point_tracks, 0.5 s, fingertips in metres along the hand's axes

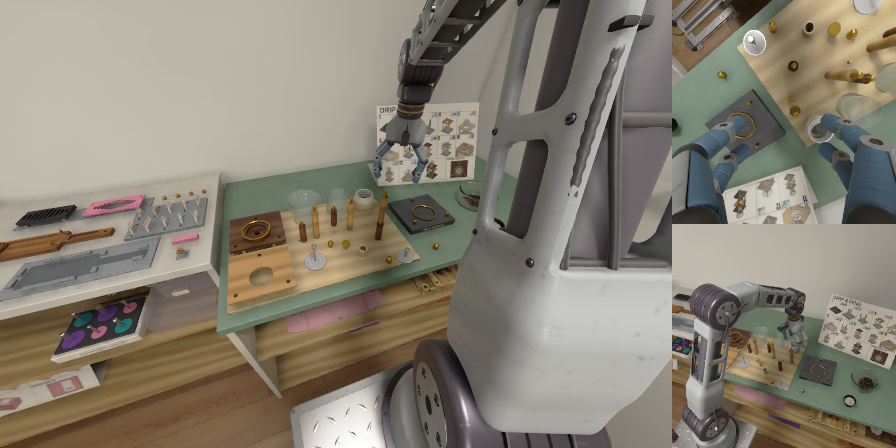R 170 -144 625, 0 73 68, -97 -17 18, 84, tips 18 -51 147, 18 49 147, -18 49 147, -18 -49 147. Head -18 43. Camera 1313, 0 -74 -68
0: (405.3, 127.2, 0.544)
1: (415.2, 173.6, 0.616)
2: (377.2, 168.9, 0.634)
3 thumb: (0.018, -0.051, 0.147)
4 index: (0.018, 0.049, 0.147)
5 middle: (-0.018, 0.049, 0.147)
6 ring: (-0.018, -0.049, 0.147)
head: (-0.317, 0.745)

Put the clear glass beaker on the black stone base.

0: (354.6, 125.5, 0.580)
1: (366.3, 172.3, 0.642)
2: (337.8, 162.3, 0.682)
3 thumb: (0.018, -0.048, 0.146)
4 index: (0.018, 0.047, 0.147)
5 middle: (-0.018, 0.047, 0.147)
6 ring: (-0.018, -0.046, 0.146)
head: (-0.319, 0.744)
